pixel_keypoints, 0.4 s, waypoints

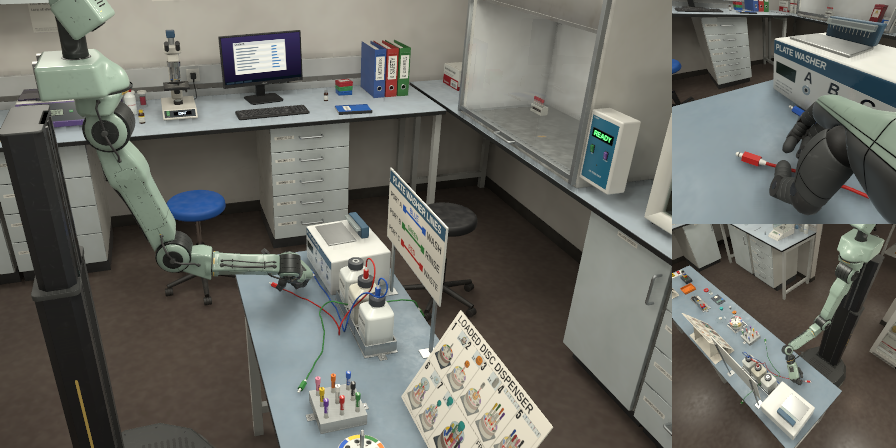R -172 212 2142, -40 62 67, 62 -36 70, 5, tips 22 39 129, 24 74 131, 8 52 90, -13 49 80. Base. Camera 1208, 1 -89 -46

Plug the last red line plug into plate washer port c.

R455568515440600513447594516t500500500i500500500m500501501r500500500 B500500500
